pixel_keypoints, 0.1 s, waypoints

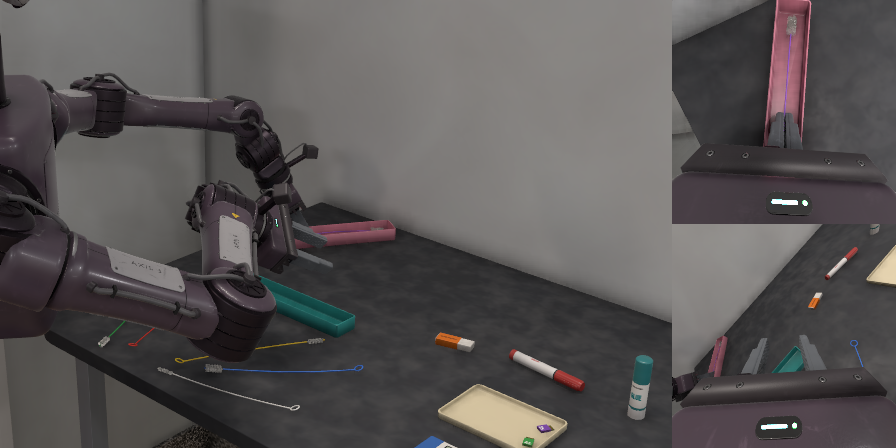R -24 47 1777, 76 32 56, 17 74 -65, 44. L -58 19 2202, 43 77 47, 28 38 -88, 1. Camera 889, 3 -92 -39

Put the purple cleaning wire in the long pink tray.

R424507500481520500487565500 L442440500472517498467508502
